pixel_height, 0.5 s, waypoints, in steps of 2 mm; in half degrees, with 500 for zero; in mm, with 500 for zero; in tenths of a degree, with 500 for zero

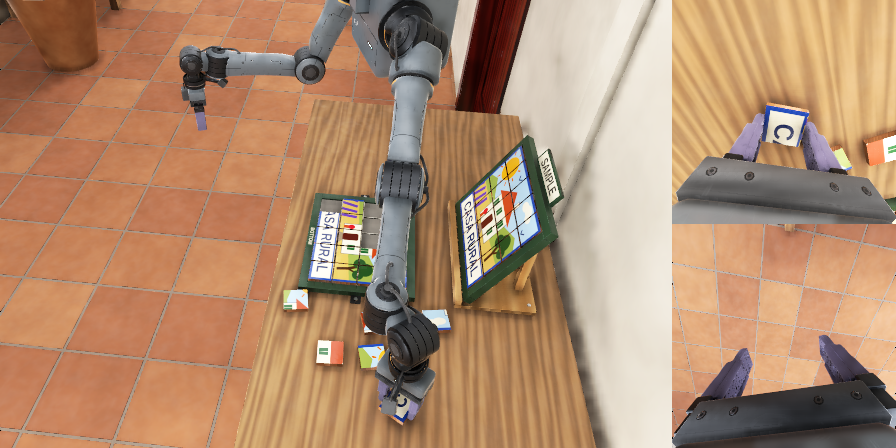R -414 1075 1566, 0 100 0, 24 0 -97, 94. L 152 991 520, 0 100 -1, -81 0 58, 54. Base. Camera 1873, 2 71 71, 100 -3 0

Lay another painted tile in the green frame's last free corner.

R194083461 L407360512500500500490 B500500500
